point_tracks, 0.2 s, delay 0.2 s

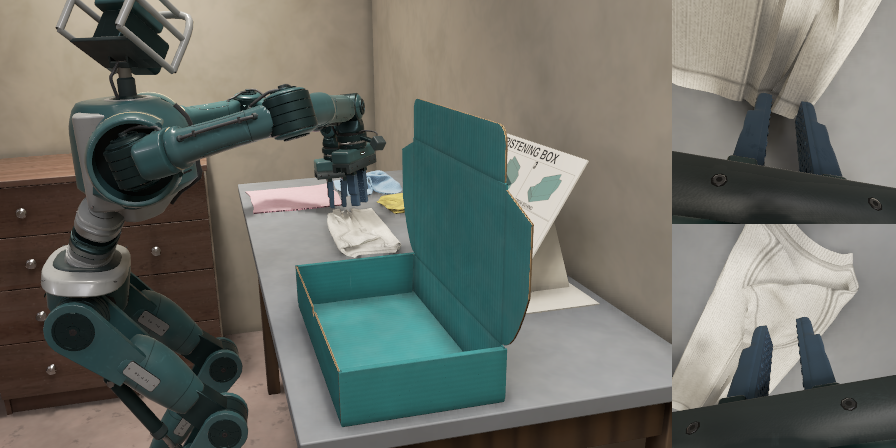R 54 -58 1498, 13 95 27, -57 30 -76, 22. L 5 -57 1754, 5 96 29, -98 11 -19, 22. Base. Camera 497, -4 -96 -29
0: (351.8, 146.4, 1.466)
1: (363.3, 195.4, 1.514)
2: (353.4, 200.2, 1.482)
10: (334.6, 157.8, 1.719)
11: (329.4, 202.5, 1.750)
12: (344.5, 200.9, 1.758)
base: (0.000, 0.000, 0.000)

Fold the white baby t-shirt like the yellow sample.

0: (340.0, 144.3, 1.454)
1: (353.0, 192.8, 1.507)
2: (345.7, 198.7, 1.467)
10: (333.3, 157.8, 1.718)
11: (332.0, 202.0, 1.752)
12: (339.3, 201.2, 1.756)
